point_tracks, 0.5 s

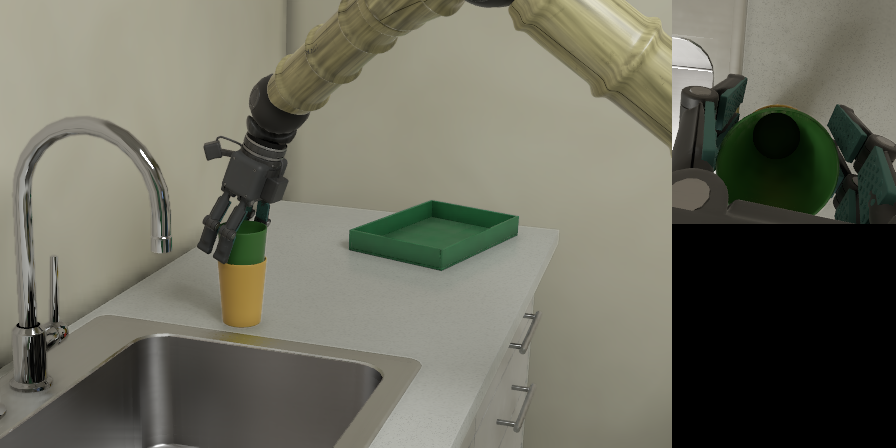R -159 27 1681, -34 86 38, 47 -19 86, 69. Camera 598, 3 -96 -26
0: (254.6, 170.7, 1.635)
1: (212.3, 247.0, 1.642)
2: (245.3, 235.0, 1.719)

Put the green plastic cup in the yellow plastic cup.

0: (254.6, 171.0, 1.636)
1: (208.6, 248.7, 1.634)
2: (248.7, 234.2, 1.728)
